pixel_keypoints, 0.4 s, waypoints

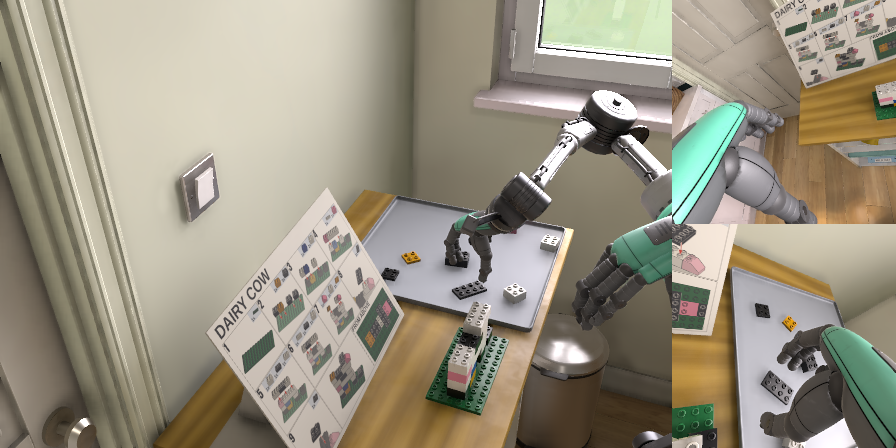R 248 78 1315, 5 84 55, -53 -44 72, 57, tips 15 11 124, 24 82 125, 6 83 125, -10 40 65, -22 40 58. L 355 99 854, 5 84 54, 100 -5 -1, 96, tips 15 12 123, 21 -106 124, 4 -106 125, -13 -107 122, -28 -104 102. Base. Camera 909, -5 -84 -54

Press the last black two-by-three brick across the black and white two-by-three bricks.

R630462563631556557622524561t500500500i500500500m500500500r500500501l500500501 L809496500 B500500500
